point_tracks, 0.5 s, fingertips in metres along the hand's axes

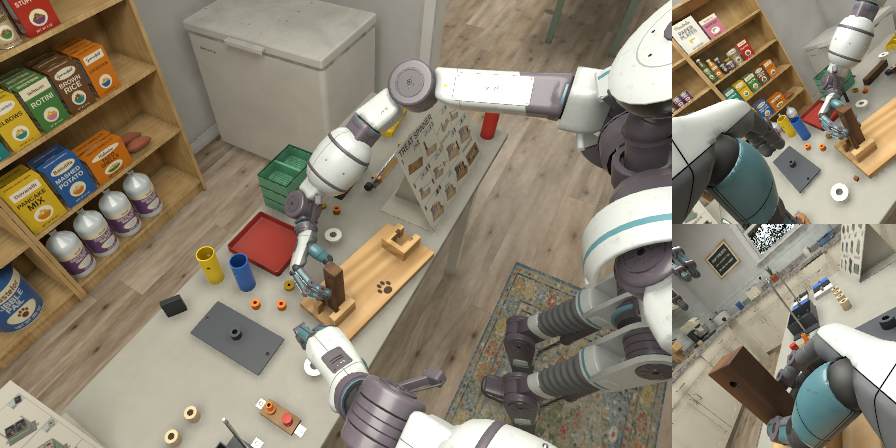R -15 164 1164, 69 70 -18, -69 57 -44, 24, tips 22 32 153, 34 76 155, 8 76 154. L -4 252 781, -5 49 87, 58 72 -37, 107, tips 22 6 154, 30 -121 155, 6 -121 155. Base. Camera 1907, -6 -65 -76
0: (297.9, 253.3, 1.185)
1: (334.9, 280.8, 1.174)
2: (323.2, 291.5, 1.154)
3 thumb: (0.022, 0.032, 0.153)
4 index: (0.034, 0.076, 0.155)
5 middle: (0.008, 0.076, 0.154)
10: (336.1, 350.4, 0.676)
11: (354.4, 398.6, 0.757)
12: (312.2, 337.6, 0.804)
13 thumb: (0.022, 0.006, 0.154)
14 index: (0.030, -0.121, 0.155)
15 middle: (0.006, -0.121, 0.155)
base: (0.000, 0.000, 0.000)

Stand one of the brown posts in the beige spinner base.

0: (298.0, 253.6, 1.186)
1: (333.1, 282.8, 1.172)
2: (325.4, 289.8, 1.159)
3 thumb: (0.024, 0.058, 0.145)
4 index: (0.032, 0.064, 0.150)
5 middle: (0.008, 0.064, 0.149)
10: (335.6, 350.1, 0.677)
11: (350.3, 393.0, 0.761)
12: (315.1, 342.2, 0.801)
13 thumb: (0.022, 0.012, 0.152)
14 index: (0.022, -0.129, 0.153)
15 middle: (0.008, -0.058, 0.109)
